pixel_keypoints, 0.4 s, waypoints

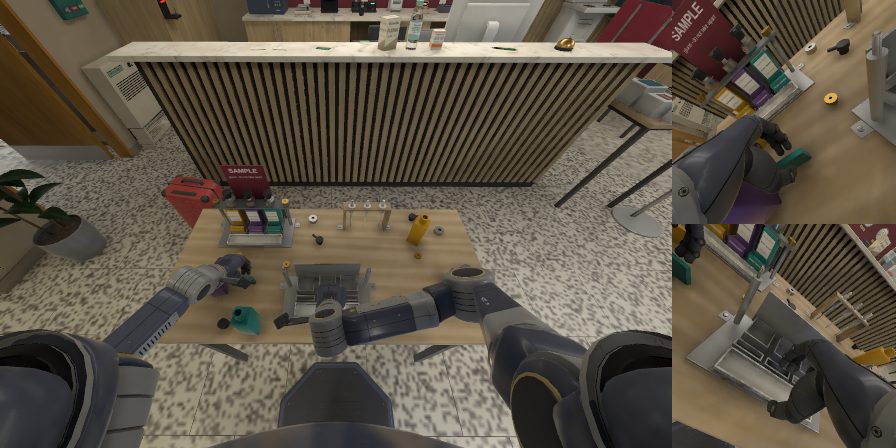R -28 242 659, 0 62 79, 1 -79 62, 53, tips 15 13 125, 24 80 126, 6 80 125, -10 40 66, -21 39 60. L -300 173 728, 0 62 79, -5 79 -61, 23, tips 15 -27 124, 23 -66 125, 6 -65 125, -10 -40 66, -22 -39 60. Base. Head 0 52. Camera 725, 0 -61 -79

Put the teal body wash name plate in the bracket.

R488598500489642496490601504t500500500i500500500m500500500r500500500l501500499 L395553507406586511410572502t500496500i500504500m501507500l500500500 B500500500
